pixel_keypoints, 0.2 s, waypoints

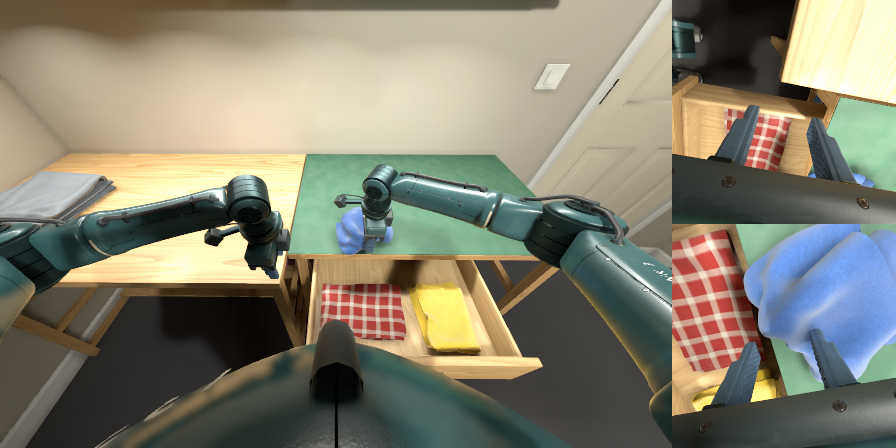R 92 42 638, -1 61 79, 1 -79 61, 51. L -138 89 521, -1 61 79, 1 -79 61, 48. Base. Head 0 45. Camera 1315, 0 -71 -71

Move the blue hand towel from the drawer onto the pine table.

R539475485 E500500
